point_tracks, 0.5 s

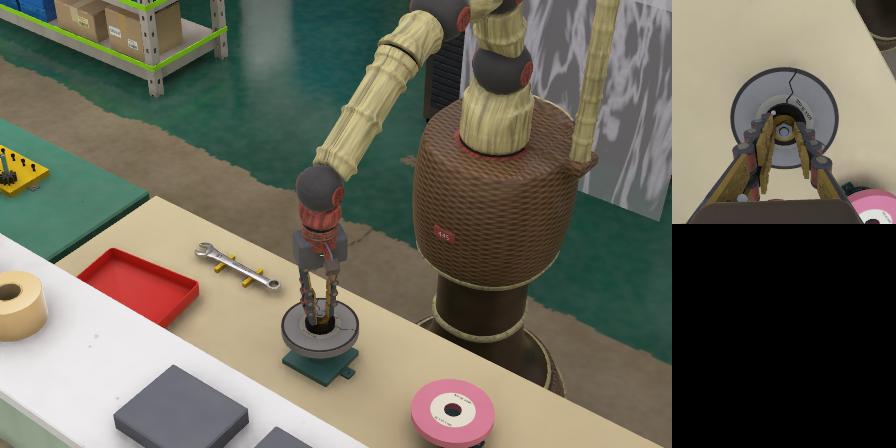R -30 158 1886, -1 79 61, 95 -19 26, 25. Camera 1431, 0 -79 -62
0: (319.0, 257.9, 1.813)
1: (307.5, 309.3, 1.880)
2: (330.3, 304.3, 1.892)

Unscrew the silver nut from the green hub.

0: (318.9, 257.9, 1.812)
1: (310.5, 308.6, 1.882)
2: (327.4, 304.9, 1.890)
